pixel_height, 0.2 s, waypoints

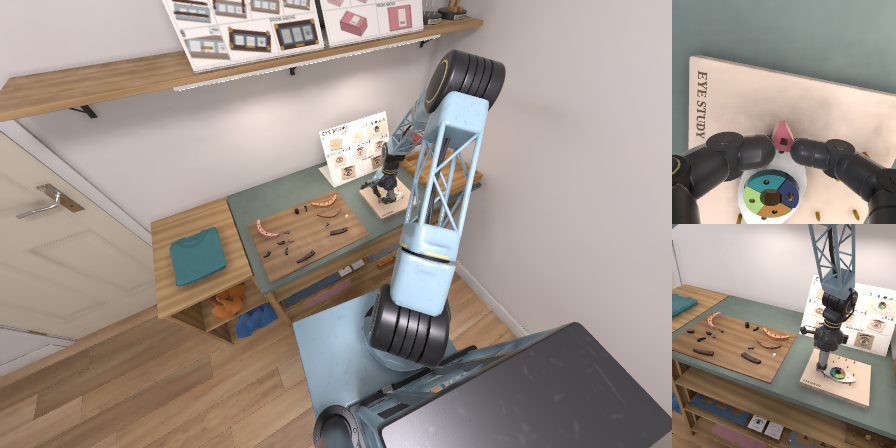R 231 851 786, -3 100 -1, -58 -1 81, 11, tips 0 -19 158, 30 113 166, 0 15 160, -30 113 166. Camera 905, 0 81 59, 100 0 0

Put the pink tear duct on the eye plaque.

R380198046497495508489t500506497i500500500m500491495r500500500
